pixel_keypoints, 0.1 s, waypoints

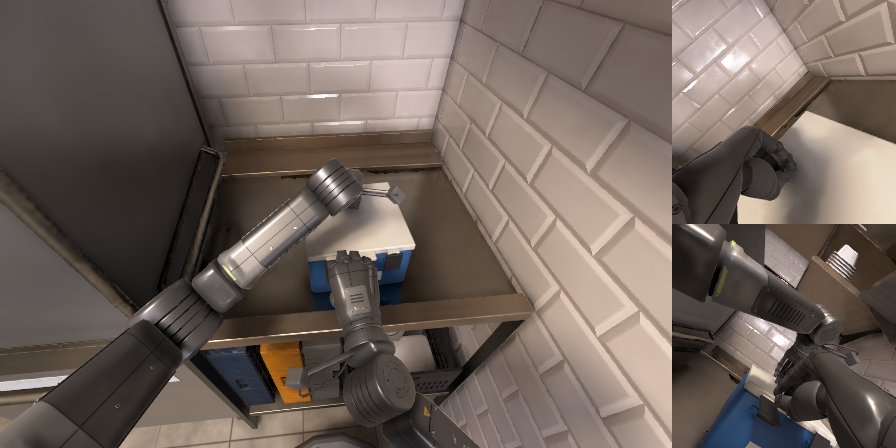R -1 84 548, -15 -14 98, -11 -98 -16, 0, tips 14 42 124, 21 51 126, 4 50 125, -13 52 121, -28 53 109. L 36 -43 683, 4 52 85, -16 85 -51, 0, tips 15 -49 119, 26 -51 125, 3 -47 123, -13 -51 122, -28 -53 110. Base. Head -6 46. Camera 1476, 0 -70 -72

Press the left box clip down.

R509615525499584520498569519t501503499i500497499m500499500r500500500 L515427513514482510515472510t496509503i500500500m500497502l500500500 B500500500 E505500
